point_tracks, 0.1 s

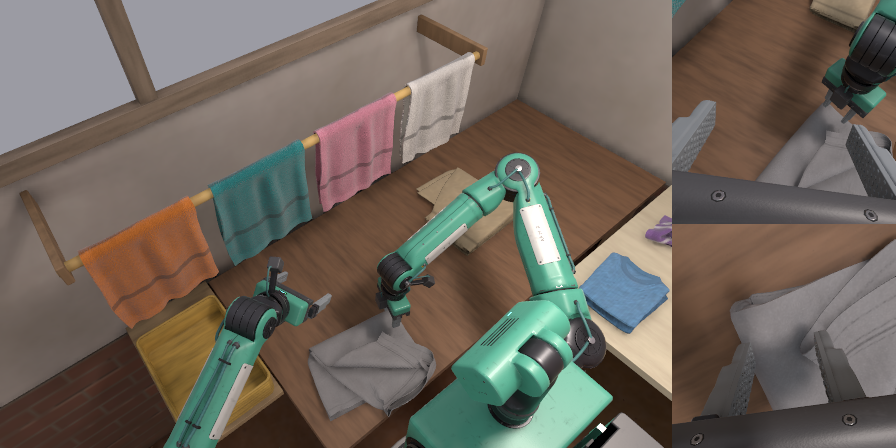R 154 251 1330, 4 65 76, 33 71 -63, 46. L -69 140 1052, 40 -15 90, 86 39 -32, 102. Base. Camera 1258, -4 -65 -76
0: (392.9, 290.2, 1.239)
1: (386.0, 304.1, 1.351)
2: (395.6, 324.0, 1.310)
10: (275.1, 304.0, 0.944)
11: (327.3, 299.6, 1.033)
12: (280.2, 275.3, 1.071)
base: (0.000, 0.000, 0.000)

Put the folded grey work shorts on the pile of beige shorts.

0: (393.6, 285.8, 1.244)
1: (385.6, 299.1, 1.358)
2: (397.3, 320.1, 1.313)
10: (275.8, 301.6, 0.936)
11: (330.9, 289.4, 1.020)
12: (279.4, 266.9, 1.060)
base: (0.000, 0.000, 0.001)
